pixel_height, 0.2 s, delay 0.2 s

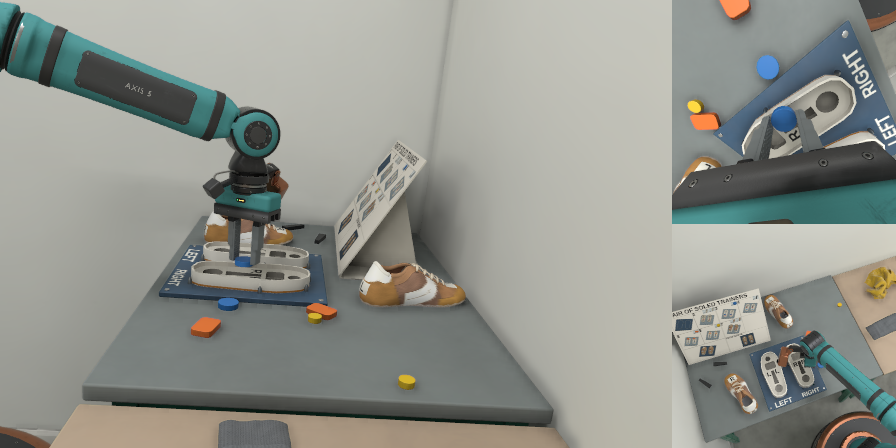R -135 318 959, 1 100 -1, -93 1 37, 33. Camera 394, 2 24 97, 99 -10 0

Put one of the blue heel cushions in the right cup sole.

R213253062501492501490
